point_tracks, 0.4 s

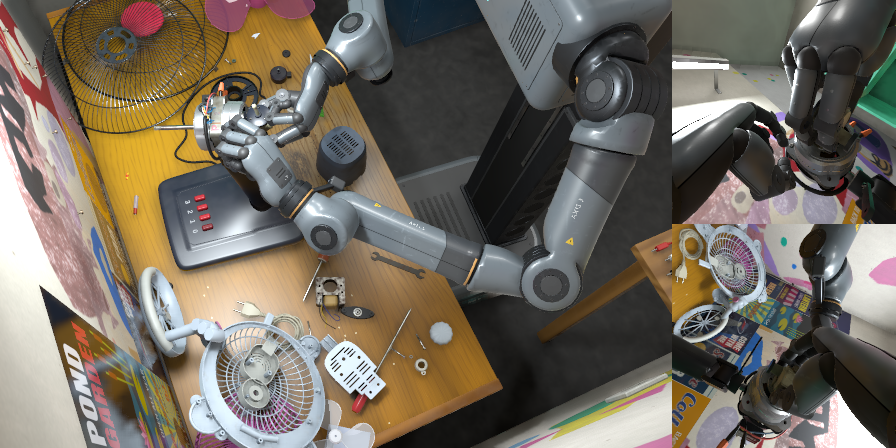R -130 -169 1119, -96 20 18, 12 92 -36, 29, tips 15 24 123, 26 70 125, 6 70 126, -14 43 57. L -181 -127 1074, -84 -25 48, 18 71 68, 5, tips 17 -32 108, 25 -63 111, 6 -44 75, -13 -41 66. Base. Camera 1384, 4 -38 -93
0: (326.0, 106.1, 1.097)
1: (256.3, 109.9, 1.128)
2: (258.7, 135.4, 1.110)
3: (0.015, 0.024, 0.123)
4: (0.026, 0.070, 0.125)
5: (0.006, 0.070, 0.126)
6: (-0.014, 0.043, 0.057)
10: (283.0, 159.0, 1.017)
11: (225.3, 150.1, 1.083)
12: (220.8, 137.9, 1.066)
13: (0.017, -0.032, 0.108)
14: (0.025, -0.063, 0.111)
15: (0.006, -0.044, 0.075)
16: (-0.013, -0.041, 0.066)
base: (0.000, 0.000, 0.000)

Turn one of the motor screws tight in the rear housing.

0: (326.9, 105.6, 1.097)
1: (257.5, 112.8, 1.125)
2: (259.1, 130.6, 1.113)
3: (0.026, 0.080, 0.089)
4: (0.023, 0.037, 0.112)
5: (0.006, 0.036, 0.108)
6: (-0.013, 0.043, 0.057)
10: (282.4, 160.8, 1.026)
11: (225.1, 151.7, 1.091)
12: (220.8, 140.0, 1.075)
14: (0.026, -0.061, 0.110)
